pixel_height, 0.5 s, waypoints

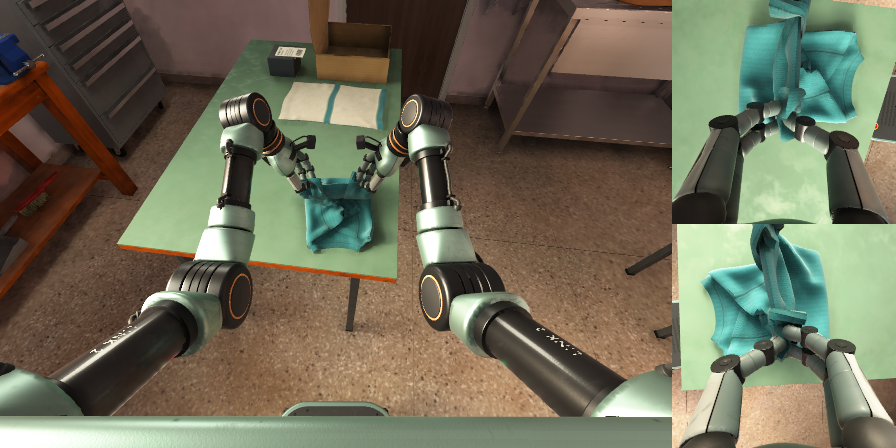R 69 543 515, -40 90 18, 8 -16 98, 0, tips 0 -6 142, 12 6 144, -12 8 144. L -69 541 515, 40 90 17, 6 15 -99, 0, tips 0 7 142, 12 -10 145, -12 -9 144. Base. Head 0 54. Camera 669, 0 81 58, 100 0 0

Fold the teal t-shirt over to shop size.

R363171126500500500500t500521487i500483491m500481491 L307171127500500500500t500478487i500520491m500517492 B467500500
